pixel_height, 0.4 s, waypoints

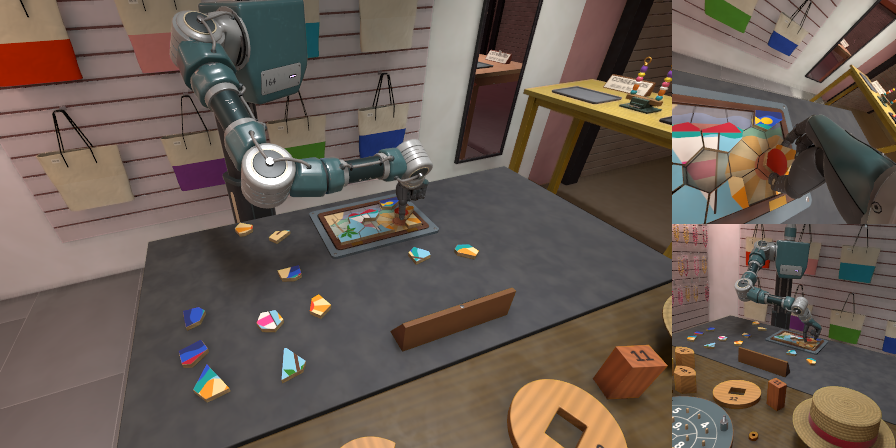R 172 520 802, -1 100 0, 28 0 96, 27, tips 15 17 124, 15 75 125, 7 45 64, -11 42 58, -22 42 52. Base. Camera 562, -2 58 82, 100 3 0

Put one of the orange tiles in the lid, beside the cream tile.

R401210035500500500485t501508499i501492499m500500500r500500500l501499500 B500500500
